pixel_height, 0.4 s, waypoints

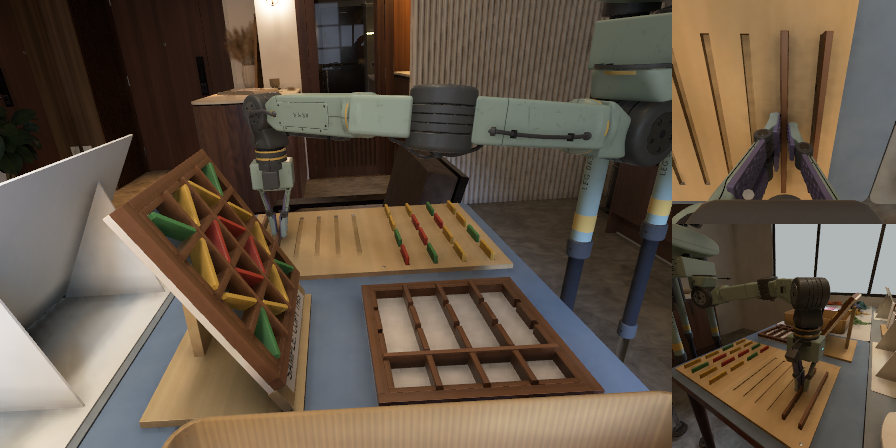R -143 331 806, 0 100 0, -100 0 -2, 8. Base. Camera 354, -2 38 92, 100 5 0

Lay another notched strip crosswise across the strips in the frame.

R277221035500500500492 B500500500
